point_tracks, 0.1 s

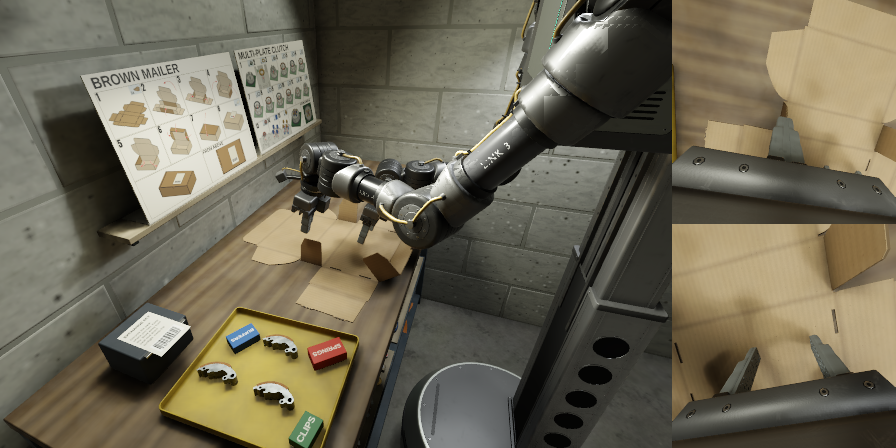R 92 28 1060, -24 76 60, 42 -48 77, 70. L -81 10 923, -21 78 60, 43 -48 77, 0. Base. Camera 604, -3 -85 -52
0: (377.4, 200.6, 0.988)
1: (359.8, 239.6, 1.025)
2: (370.2, 224.9, 1.095)
10: (312.2, 189.0, 0.851)
11: (306.5, 224.9, 0.931)
12: (302.8, 228.5, 0.915)
base: (0.000, 0.000, 0.000)

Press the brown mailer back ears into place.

0: (376.2, 205.4, 0.986)
1: (358.0, 247.6, 1.012)
2: (371.9, 227.4, 1.104)
10: (296.6, 195.2, 0.883)
11: (293.6, 229.8, 0.962)
12: (289.8, 233.4, 0.946)
